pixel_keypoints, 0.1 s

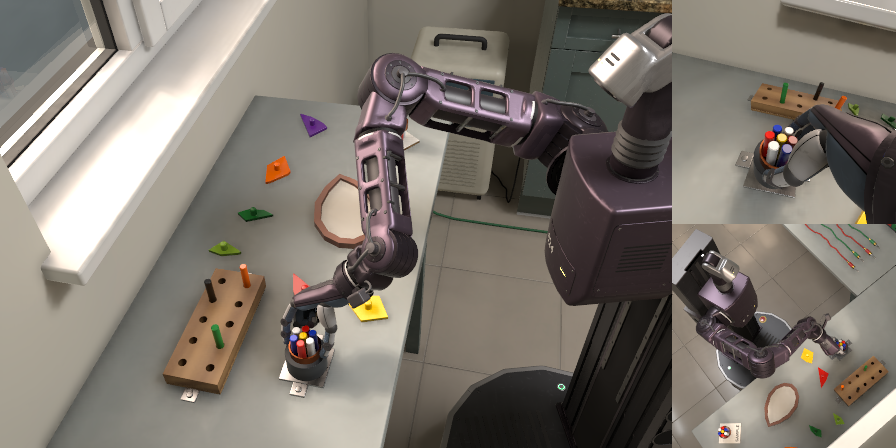R -46 183 996, -17 94 30, -90 -27 34, 34, tips 12 8 105, 12 70 106, 5 38 52, -8 35 47, -18 35 43. Base. Camera 874, -5 -71 -70

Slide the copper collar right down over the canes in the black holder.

R481571499486688498451669500t500496500i500505500m500498506r500500503l500499503 B500500500
